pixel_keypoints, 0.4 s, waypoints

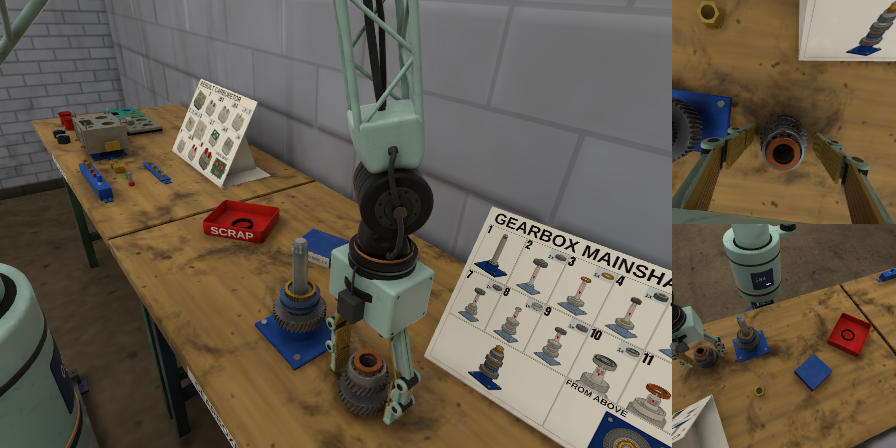R 48 255 650, -5 87 50, 64 41 -65, 112. Camera 578, 5 -87 -50

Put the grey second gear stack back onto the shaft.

R536652500510707481549763521
